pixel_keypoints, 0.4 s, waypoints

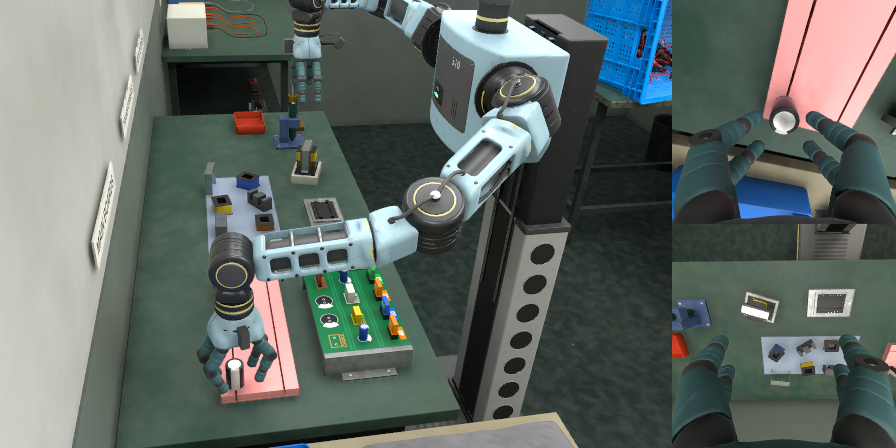R -74 -330 1581, -4 85 52, 19 52 -83, 112, tips 19 -66 131, 19 66 131, -19 66 131, -19 -66 131. L -160 243 1057, -4 85 52, 90 -20 39, 44, tips 19 30 131, 19 -30 131, -19 -30 131, -19 30 131. Base. Camera 826, 4 -85 -52

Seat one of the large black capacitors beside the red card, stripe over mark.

R470224500465284500473312500 L399645507421720508382737506t500500500i500499500m500500500r500500500 B500500500
